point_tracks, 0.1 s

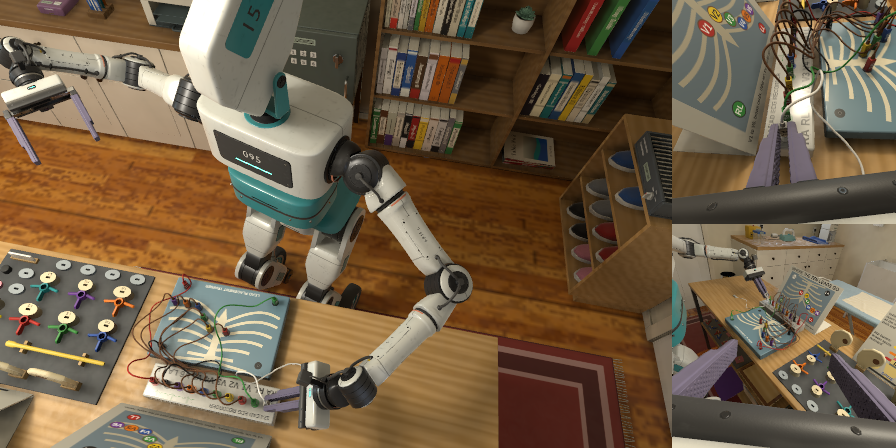R -647 -184 1038, 49 87 -2, -83 46 -31, 128. L -149 411 994, -74 36 57, 1 -84 54, 11. Base. Camera 1145, 2 -53 -84
0: (40.8, 102.6, 1.040)
1: (95.9, 133.7, 1.061)
2: (32.5, 158.8, 1.015)
10: (306.8, 395.4, 0.926)
11: (270.7, 395.3, 1.002)
12: (269.5, 409.6, 0.986)
base: (0.000, 0.000, 0.000)

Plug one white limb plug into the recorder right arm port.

0: (40.9, 102.6, 1.040)
1: (95.9, 133.7, 1.061)
2: (32.6, 158.9, 1.015)
10: (306.9, 396.3, 0.934)
11: (271.0, 398.7, 1.008)
12: (270.3, 407.9, 0.998)
